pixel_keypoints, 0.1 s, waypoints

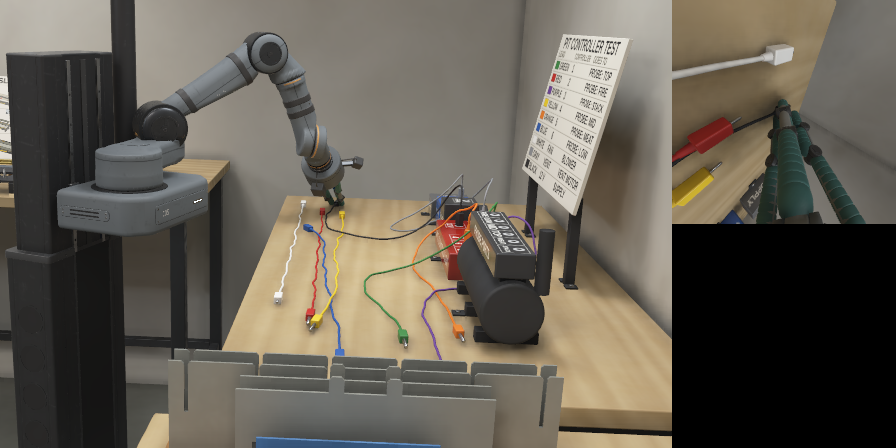R 2 -68 2263, 20 44 88, -73 -53 43, 17. Base. Camera 1347, 3 -97 -23

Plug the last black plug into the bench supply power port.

R496401488508440490502436487 B500500500
